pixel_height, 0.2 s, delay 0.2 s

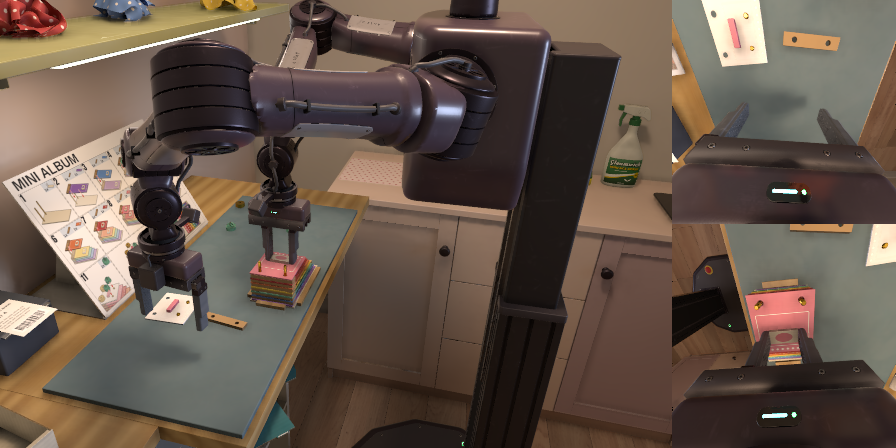R -100 525 884, 0 100 0, -97 0 25, 39. L -262 529 694, 0 100 0, 93 0 -36, 100. Base. Camera 615, 1 46 89, 100 -2 0

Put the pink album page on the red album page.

R280254090500500500510 L173313086 B500500500
